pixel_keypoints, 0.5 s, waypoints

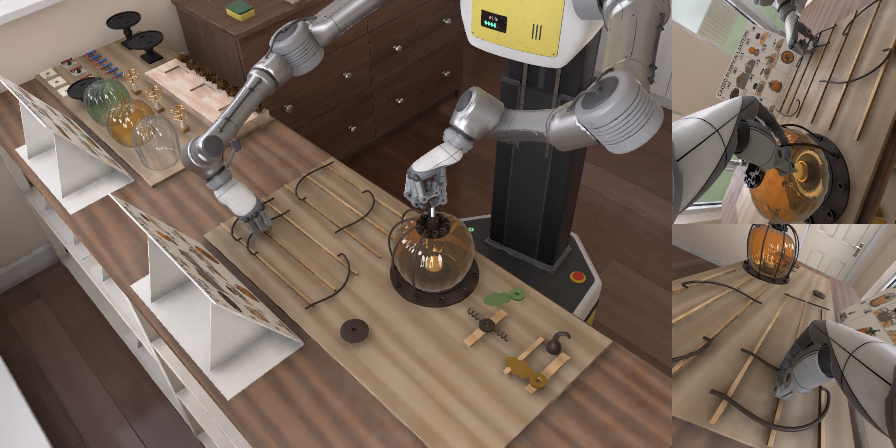R -178 1 1628, 29 58 76, 62 50 -61, 0, tips 18 42 122, 19 60 124, 7 47 80, -11 44 71. L 200 -36 1430, 10 91 40, 98 -16 11, 0, tips 18 -41 122, 20 -61 124, 7 -47 70, -11 -40 65. Base. Camera 1903, -10 -72 -69

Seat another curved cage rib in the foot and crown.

R408451497424491499429499496t501511495i502489494m500500496r500500497 L573373468587447479568454478t497520500i496482499m500500510r500497505 B499499500
